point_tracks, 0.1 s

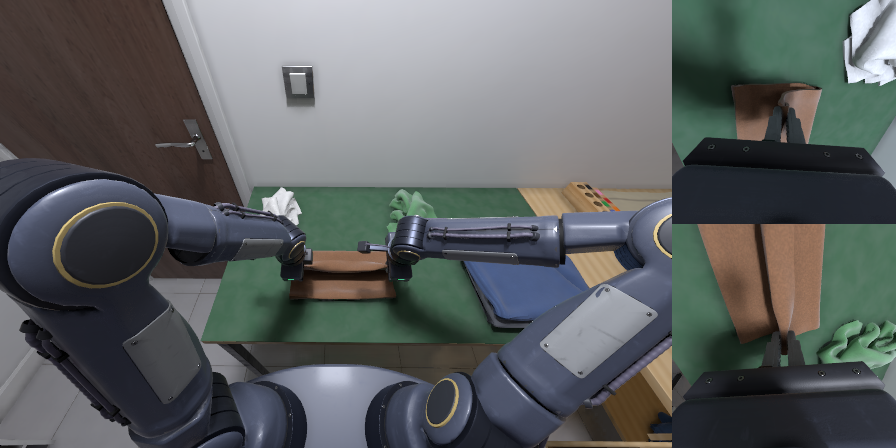R 150 118 680, 1 41 91, 0 -91 41, 9. L -101 117 682, 0 41 91, 1 -91 41, 7. Base. Head 0 49. Camera 1461, 0 -66 -75
0: (399.2, 252.8, 0.571)
1: (389.5, 270.8, 0.674)
2: (388.6, 260.5, 0.686)
10: (291.2, 252.5, 0.572)
11: (298.7, 260.6, 0.687)
12: (298.0, 270.1, 0.676)
base: (0.000, 0.000, 0.000)
head: (0.000, 0.851)

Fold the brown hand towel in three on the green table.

0: (398.2, 258.8, 0.582)
1: (388.9, 276.4, 0.684)
2: (388.1, 267.5, 0.695)
10: (291.7, 258.4, 0.583)
11: (299.0, 266.8, 0.697)
12: (298.3, 276.5, 0.685)
